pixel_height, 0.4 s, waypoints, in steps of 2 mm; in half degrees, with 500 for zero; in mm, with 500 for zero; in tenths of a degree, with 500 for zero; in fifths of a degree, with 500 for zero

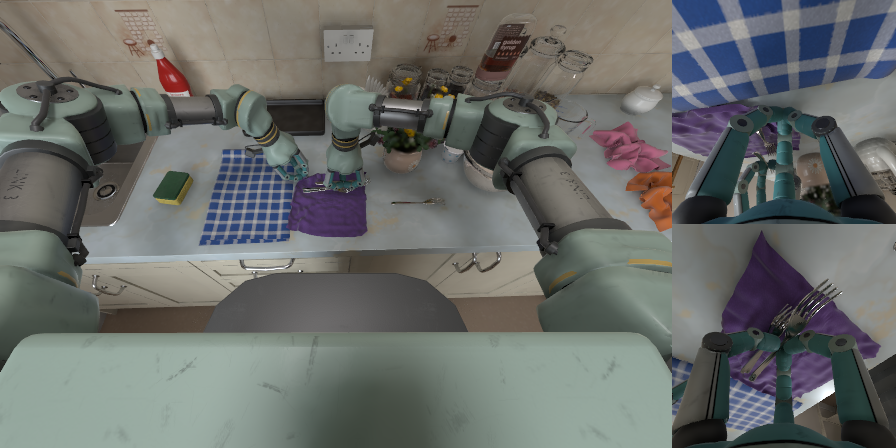R 20 540 433, 0 100 0, 9 0 -100, 3, tips 0 -13 132, 6 5 133, -7 4 133. L -103 552 486, 37 93 7, -36 8 93, 0, tips 0 5 148, 7 -4 147, -6 -2 148. Base. Head 0 60. Camera 1486, 0 87 50, 100 0 0

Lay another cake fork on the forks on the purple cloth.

R328184469500500500497t500504498i495496496m506497496 L299172467500500500557t500465472i460524459m542523454 B500500500
